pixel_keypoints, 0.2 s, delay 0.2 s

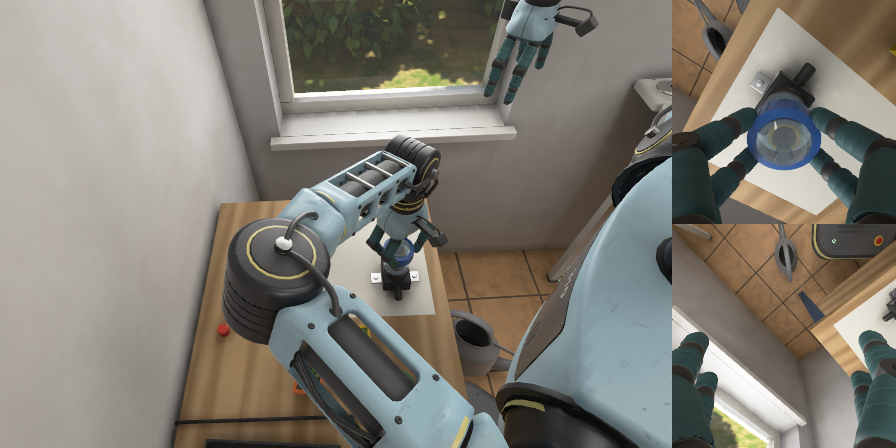R 325 -269 749, 4 61 79, -63 63 -45, 112, tips 19 -66 131, 19 66 131, -19 66 131, -19 -66 131. L 118 46 776, 5 61 79, -80 49 -33, 38, tips 19 27 130, 19 -27 130, -19 -28 131, -19 28 131. Base. Camera 1555, -4 -61 -79

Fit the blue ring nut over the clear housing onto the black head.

R700176500692253500661304500 L566491536552558535569540528t499478493i502536484m502538482r502463483 B500500500
